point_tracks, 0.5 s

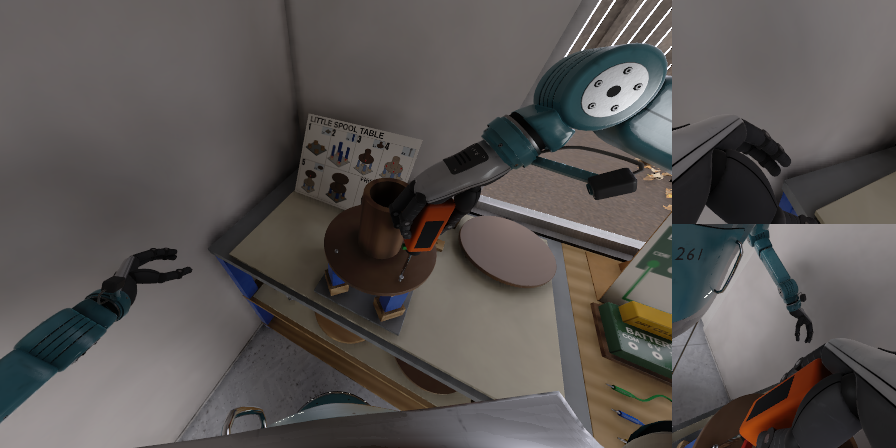R 136 8 350, -4 66 75, -100 0 -4, 35, tips 14 21 124, 21 71 125, 4 72 126. L -383 92 542, 52 -9 85, 78 47 -42, 57, tips 15 -11 124, 21 -83 125, 4 -83 125. Base. Head -6 48. Camera 621, 0 -67 -74
0: (455.7, 161.7, 0.260)
1: (439.4, 228.5, 0.351)
2: (404.6, 228.4, 0.348)
3: (0.014, 0.021, 0.124)
4: (0.021, 0.071, 0.125)
5: (0.004, 0.072, 0.126)
10: (108.2, 275.7, 0.440)
11: (184.5, 270.2, 0.526)
12: (169.2, 252.8, 0.558)
13: (0.015, -0.011, 0.124)
14: (0.021, -0.083, 0.125)
15: (0.004, -0.083, 0.125)
base: (0.000, 0.000, 0.000)
head: (-0.100, 0.840)

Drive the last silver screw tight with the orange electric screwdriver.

0: (453.6, 170.5, 0.266)
1: (433.4, 233.8, 0.357)
2: (408.5, 233.8, 0.355)
3: (0.018, 0.064, 0.106)
4: (0.020, 0.042, 0.114)
5: (0.004, 0.056, 0.120)
10: (108.1, 275.7, 0.440)
11: (184.4, 270.2, 0.525)
12: (169.2, 252.8, 0.558)
13: (0.016, -0.010, 0.124)
14: (0.021, -0.082, 0.125)
head: (-0.098, 0.840)
